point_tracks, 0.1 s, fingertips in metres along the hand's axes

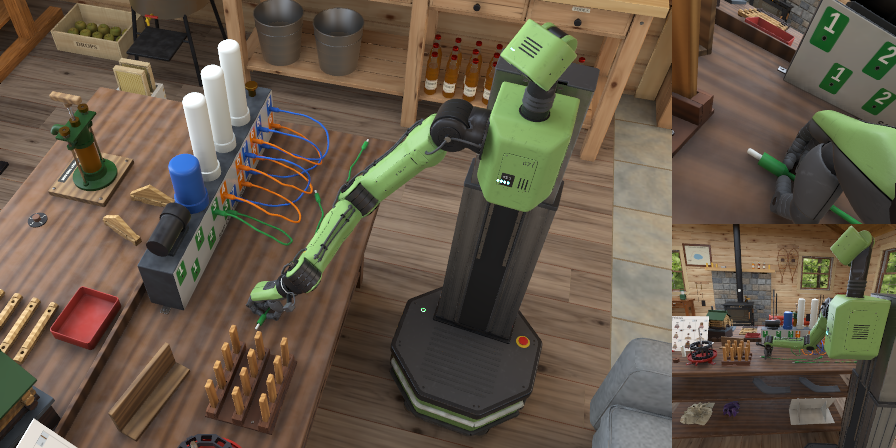R -191 249 1817, -5 73 68, -92 -29 25, 1, tips 17 34 106, 19 58 108, 6 43 74, -10 40 67. Base. Camera 2345, 0 -65 -76
0: (263.1, 285.7, 1.736)
1: (267.7, 316.9, 1.815)
2: (260.5, 314.3, 1.820)
3 thumb: (0.017, 0.034, 0.106)
4 index: (0.019, 0.058, 0.108)
5 middle: (0.006, 0.043, 0.074)
6 ring: (-0.010, 0.040, 0.067)
base: (0.000, 0.000, 0.000)

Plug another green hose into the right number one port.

0: (263.0, 285.9, 1.738)
1: (267.4, 316.9, 1.817)
2: (260.7, 314.5, 1.822)
3 thumb: (0.018, 0.043, 0.101)
4 index: (0.020, 0.050, 0.103)
5 middle: (0.006, 0.043, 0.071)
6 ring: (-0.010, 0.040, 0.064)
